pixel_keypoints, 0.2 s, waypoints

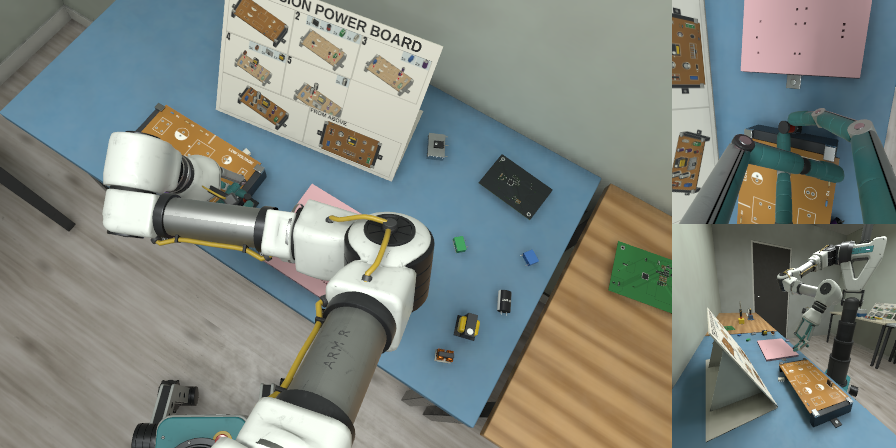R -167 -51 961, 35 11 93, -79 57 23, 40, tips 0 54 154, 11 5 200, -12 6 201. Base. Camera 983, 3 -34 -94

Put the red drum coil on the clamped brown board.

R331448514383432506370457510t500500500i492499498m508499498 B500500500
